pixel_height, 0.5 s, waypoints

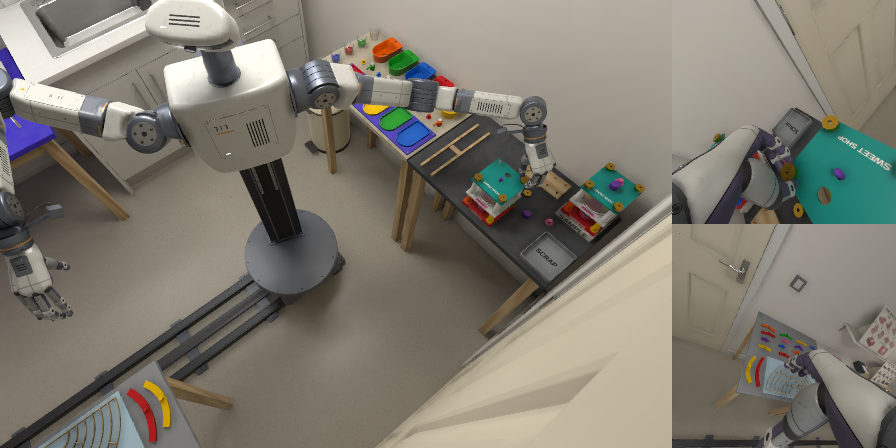R -672 871 312, 0 100 0, 30 0 -95, 96, tips 15 -12 123, 21 106 124, 4 106 125, -13 107 122, -28 104 102. L 530 1111 727, 1 100 -1, -36 1 93, 17, tips 15 -28 124, 25 -62 126, 6 -59 125, -10 -42 56, -22 -42 51. Base. Camera 1276, -5 88 47, 100 6 0

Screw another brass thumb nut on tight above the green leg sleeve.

R064288405 L524178165501428501518t500506500i500490499m500487499r500500503l500501504 B500500500
